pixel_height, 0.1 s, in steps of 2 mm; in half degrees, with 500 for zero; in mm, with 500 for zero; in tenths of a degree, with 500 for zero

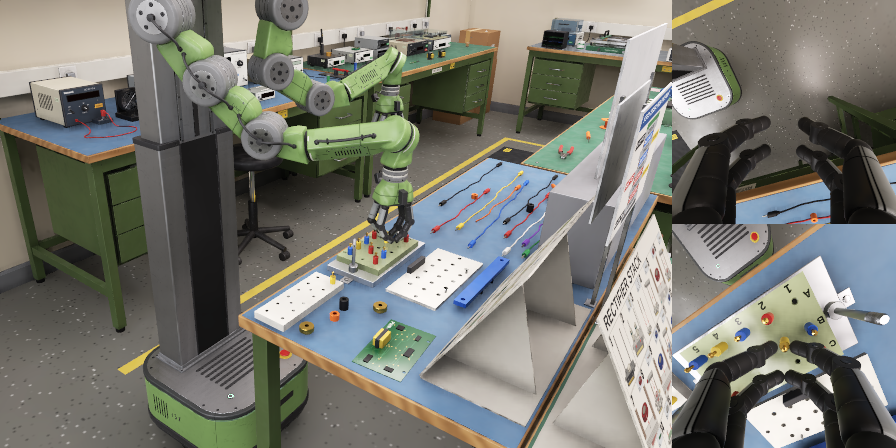R 151 613 1231, 0 100 0, 91 0 41, 12, tips 19 -14 146, 18 14 146, -18 8 144, -18 -8 144. L 190 552 1851, 0 100 0, 84 0 55, 30, tips 18 23 146, 18 -23 147, -18 -23 147, -18 23 147. Base. Camera 1472, 1 43 90, 100 -3 0

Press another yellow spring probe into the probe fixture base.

R384229442500500500500t500500500i500500500m500502500r500498500 L386137460500500500501t500500501i500500500m500500500r500500500 B500500500
